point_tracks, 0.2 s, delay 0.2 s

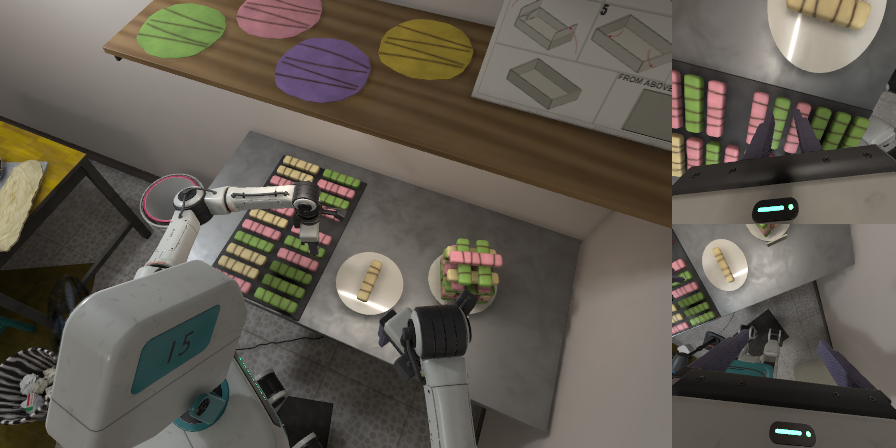R 132 260 727, 3 50 86, 60 68 -42, 128. L -64 61 1235, 3 50 86, -3 87 -50, 36. Base. Camera 1175, -3 -50 -86
0: (420.4, 355.5, 0.624)
1: (382.7, 337.3, 0.758)
2: (439.7, 407.3, 0.697)
10: (310.3, 223.3, 1.132)
11: (313.2, 251.7, 1.221)
12: (314.2, 235.2, 1.249)
base: (0.000, 0.000, 0.000)

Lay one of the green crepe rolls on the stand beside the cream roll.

0: (420.2, 355.5, 0.624)
1: (382.7, 337.4, 0.758)
2: (439.7, 407.3, 0.697)
10: (298.3, 218.2, 1.150)
11: (298.8, 246.0, 1.242)
12: (306.6, 231.0, 1.267)
